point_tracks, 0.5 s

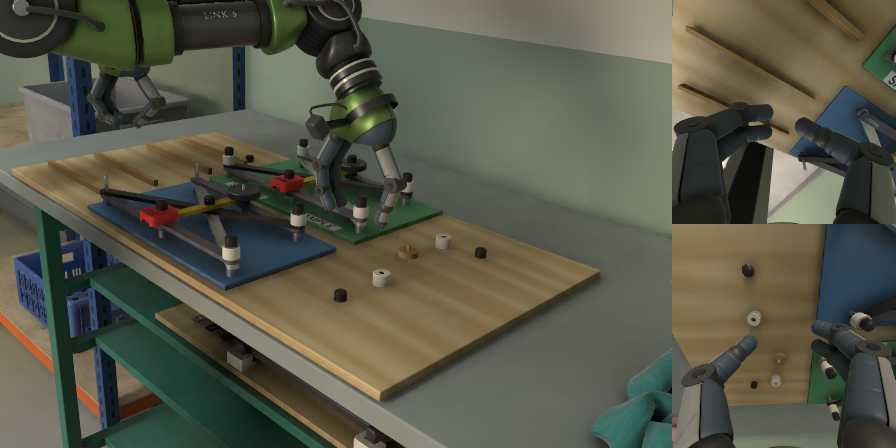R 28 -23 942, -5 92 38, -73 -29 62, 60, tips 0 -39 146, 12 38 146, -12 38 146. L -349 -164 1249, -3 93 37, 93 17 -33, 21, tips 0 20 129, 12 -19 131, -12 -19 131. Base. Camera 429, 4 -93 -37
0: (362.5, 112.3, 0.896)
1: (380.7, 213.8, 0.917)
2: (333.9, 196.3, 0.966)
3: (0.000, -0.039, 0.146)
4: (0.012, 0.038, 0.146)
5: (-0.012, 0.038, 0.146)
10: (122.7, 53.2, 1.204)
11: (138.2, 126.9, 1.242)
12: (117.7, 123.9, 1.256)
13: (0.000, 0.020, 0.129)
14: (0.012, -0.019, 0.131)
15: (-0.012, -0.019, 0.131)
base: (0.000, 0.000, 0.000)

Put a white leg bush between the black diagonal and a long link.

0: (390.5, 155.5, 0.879)
1: (406.7, 259.0, 0.896)
2: (362.8, 237.8, 0.952)
10: (122.8, 53.3, 1.204)
11: (138.3, 126.9, 1.242)
12: (117.8, 124.0, 1.255)
